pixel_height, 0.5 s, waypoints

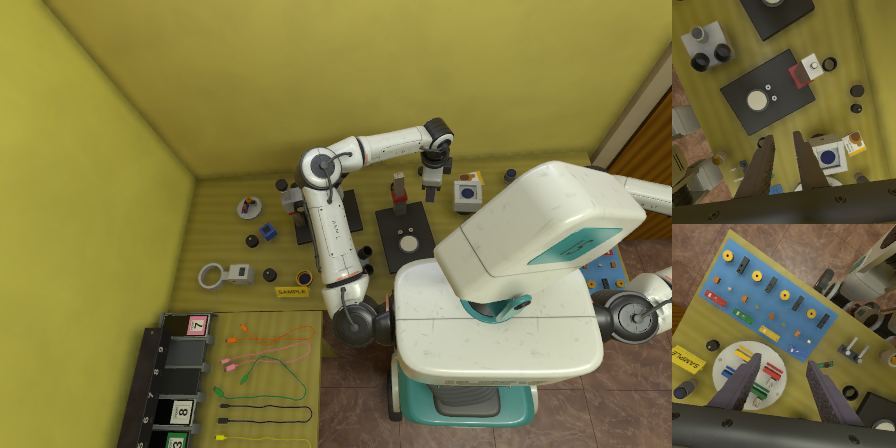R 434 1057 468, 0 100 1, -91 0 -41, 68. L 117 992 590, 0 100 1, 19 -1 98, 28. Base. Camera 1240, -14 88 45, 99 16 0

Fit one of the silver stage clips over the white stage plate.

R555232188499500499500 L472245146500569500500 B500500500
